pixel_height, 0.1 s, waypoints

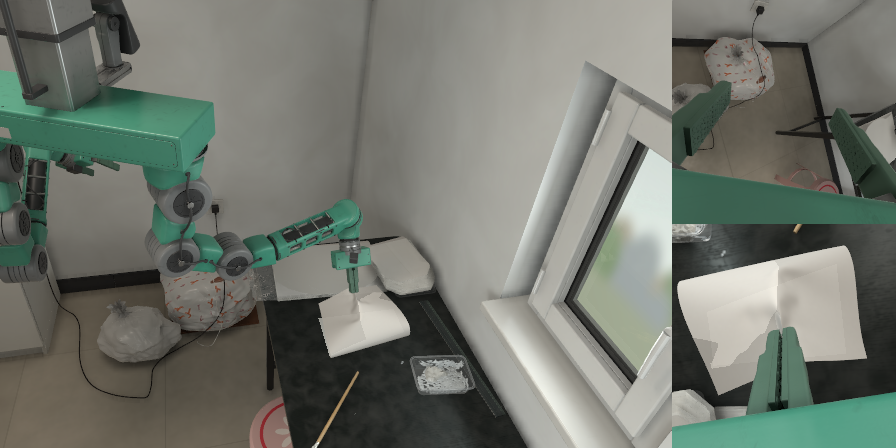R 141 1128 1174, 16 86 -48, -94 -2 -34, 1. L -715 981 1555, 45 67 59, 89 -39 -24, 104. Base. Camera 1264, 4 59 80, 100 -8 0

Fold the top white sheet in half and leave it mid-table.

R354304086477509491499 L102169283 B500500500
